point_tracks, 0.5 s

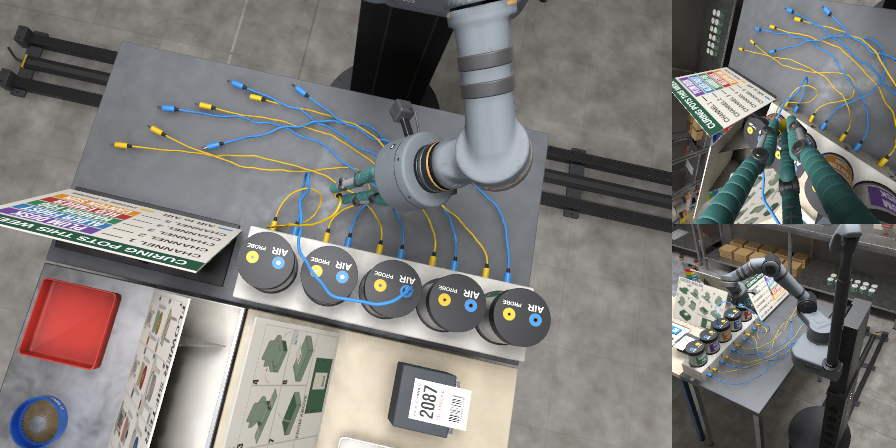R 15 -56 783, -55 8 83, 51 -75 41, 15. Base. Camera 1058, 3 -20 -98
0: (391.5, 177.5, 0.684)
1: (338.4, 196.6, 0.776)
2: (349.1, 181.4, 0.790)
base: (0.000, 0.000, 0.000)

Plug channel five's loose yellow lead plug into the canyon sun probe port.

0: (437.7, 228.8, 0.672)
1: (379.6, 244.3, 0.764)
2: (387.0, 237.7, 0.775)
